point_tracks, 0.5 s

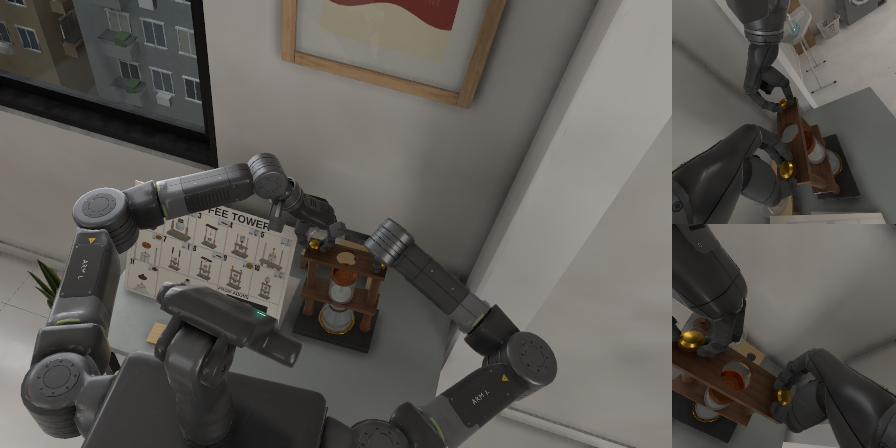R 94 80 1244, -9 64 77, 28 -72 63, 17, tips 15 28 124, 24 56 125, 6 62 126, -10 43 56, -22 42 51. L -46 44 1257, -9 64 76, -99 -1 -11, 21, tips 15 -28 124, 24 -64 125, 6 -64 125, -10 -41 60, -22 -40 54. Base. Camera 2037, 9 -64 -76
0: (387.1, 224.5, 1.152)
1: (376.2, 266.0, 1.232)
2: (380.2, 253.2, 1.256)
3: (0.015, 0.028, 0.124)
4: (0.024, 0.056, 0.125)
5: (0.006, 0.062, 0.126)
6: (-0.010, 0.043, 0.056)
7: (-0.022, 0.042, 0.051)
10: (317.6, 207.0, 1.165)
11: (304.7, 243.0, 1.254)
12: (323.3, 243.1, 1.259)
13: (0.015, -0.028, 0.124)
14: (0.024, -0.064, 0.125)
15: (0.006, -0.064, 0.125)
16: (-0.010, -0.041, 0.060)
17: (-0.022, -0.040, 0.054)
base: (0.000, 0.000, 0.000)

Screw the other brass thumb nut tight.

0: (387.6, 224.6, 1.153)
1: (377.6, 263.2, 1.238)
2: (380.5, 256.4, 1.250)
3: (0.020, 0.050, 0.117)
4: (0.022, 0.048, 0.122)
5: (0.005, 0.045, 0.117)
7: (-0.021, 0.041, 0.052)
10: (317.8, 207.2, 1.165)
11: (305.3, 243.1, 1.255)
12: (323.0, 243.2, 1.259)
13: (0.015, -0.030, 0.124)
14: (0.024, -0.063, 0.125)
15: (0.006, -0.063, 0.125)
16: (-0.010, -0.041, 0.063)
17: (-0.021, -0.039, 0.057)
